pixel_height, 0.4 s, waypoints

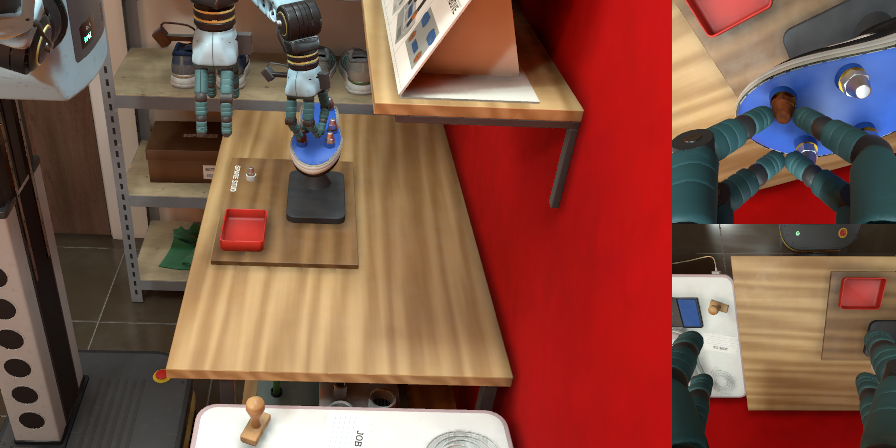R -159 522 1061, 0 100 0, -2 0 100, 112, tips 19 -66 131, 19 66 131, -19 66 131, -19 -66 131. L -19 693 1328, 12 99 -6, 40 0 91, 13, tips 18 14 131, 19 -15 131, -19 -7 128, -19 8 128. Base. Camera 940, 3 57 82, 100 -5 0

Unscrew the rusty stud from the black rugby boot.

R218107418500500500500 L303130250500611500512t500506500i500494500m500488502r500511503 B500500500
